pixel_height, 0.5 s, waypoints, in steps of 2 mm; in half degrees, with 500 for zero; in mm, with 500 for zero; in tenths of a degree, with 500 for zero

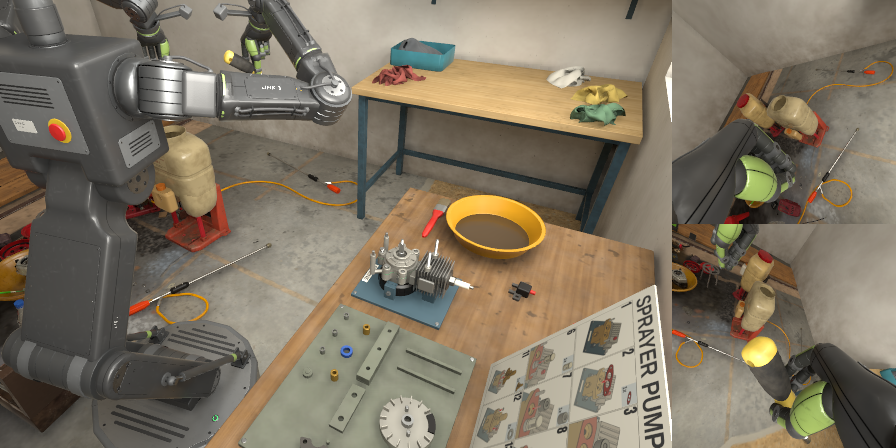R -225 360 1172, 1 100 -2, -46 2 89, 14, tips 15 31 123, 23 61 124, 2 61 124, -10 43 56, -22 42 51. L -488 376 1235, -1 100 -1, 28 -1 -96, 0, tips 15 -41 124, 21 -51 126, 5 -50 125, -12 -51 122, -28 -53 109. Base. Camera 1476, -1 60 80, 100 2 0

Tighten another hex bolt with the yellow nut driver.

R254071558500500500486t498522492i499495498m502482491r500500500l500500500 L166072550t501496499i501502499m500500500r500500500l500499500 B507497471
